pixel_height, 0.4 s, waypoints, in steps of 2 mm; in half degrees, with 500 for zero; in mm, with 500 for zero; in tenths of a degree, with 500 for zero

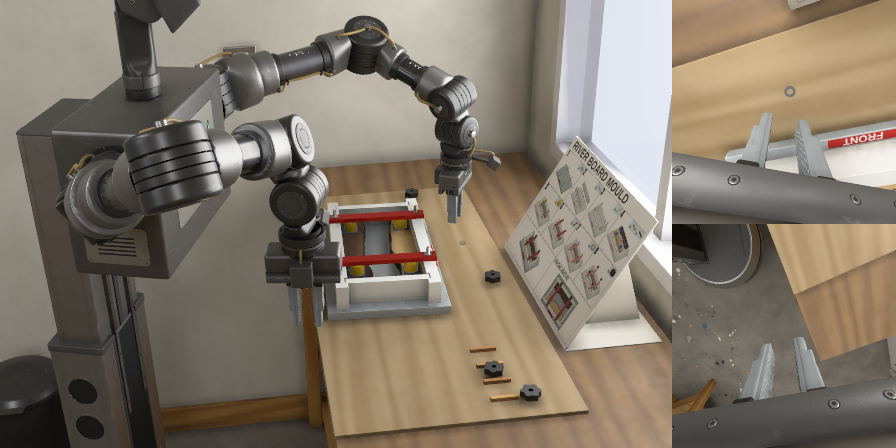R -72 768 1197, 0 100 0, 100 0 -7, 23. L 238 945 1887, 0 100 0, -39 0 -92, 26. Base. Camera 1904, -2 45 89, 100 4 0

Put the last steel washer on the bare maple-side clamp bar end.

R307316568 L462238450 B500500500
